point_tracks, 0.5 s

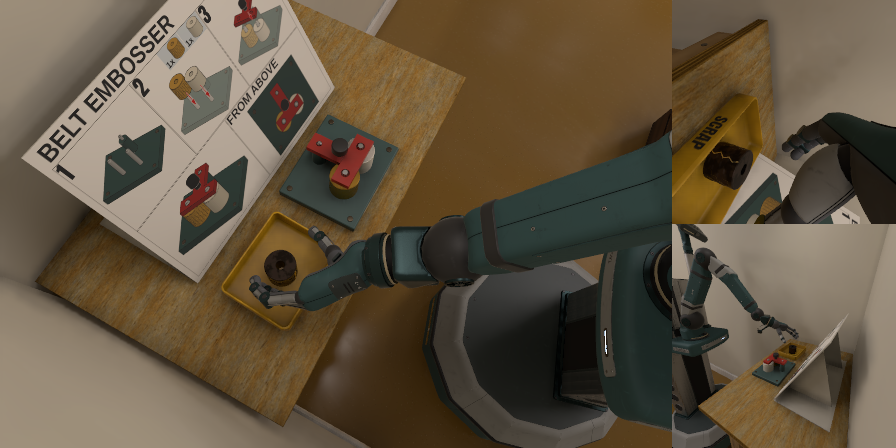R -65 50 646, -62 -33 71, -68 68 -27, 90, tips 15 -6 124, 21 99 126, 4 99 126. Camera 718, 3 -34 -94
0: (343.0, 297.4, 0.561)
1: (315.6, 231.6, 0.661)
2: (259.7, 287.7, 0.631)
3: (0.015, -0.006, 0.124)
4: (0.021, 0.099, 0.126)
5: (0.004, 0.099, 0.126)

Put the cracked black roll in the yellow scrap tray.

0: (397.4, 286.0, 0.493)
1: (357.8, 214.6, 0.593)
2: (297.1, 276.9, 0.563)
5: (0.004, 0.099, 0.125)
